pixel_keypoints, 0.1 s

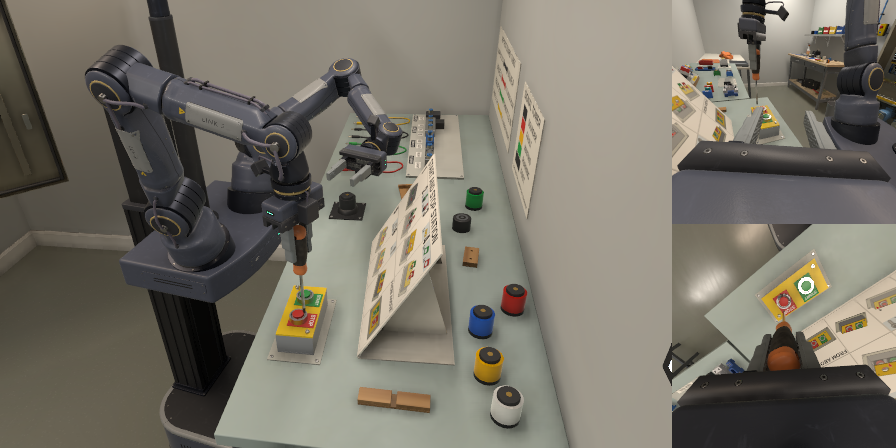R -69 49 944, 5 85 52, 63 -43 65, 32. L 15 -110 1212, -55 52 -65, -83 -26 49, 56. Base. Camera 769, -4 -85 -52

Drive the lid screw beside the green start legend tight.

R455445509458535518462526500 L531397500492425500519435500 B500500500
